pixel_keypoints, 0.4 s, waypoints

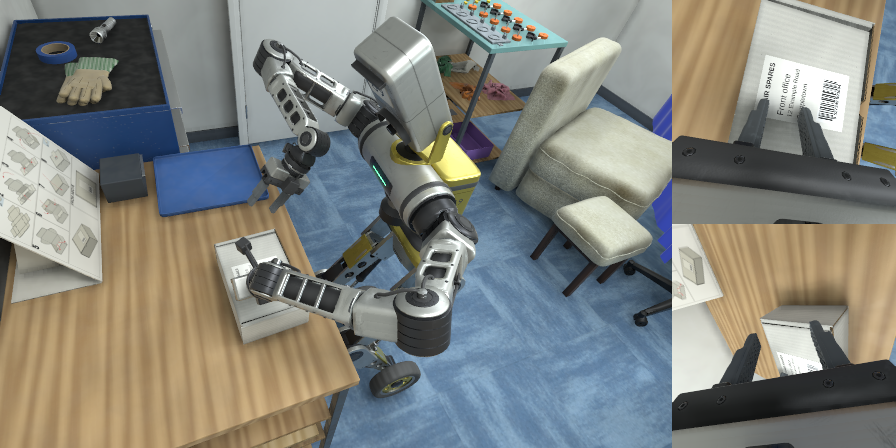R -184 -50 1036, -64 68 36, 65 23 72, 60. L -191 136 950, -33 14 93, 90 -23 36, 36. Base. Camera 902, 10 -67 -73

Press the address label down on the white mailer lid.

R429377511396430529424437522 L419558528422559523401567527 B500500500
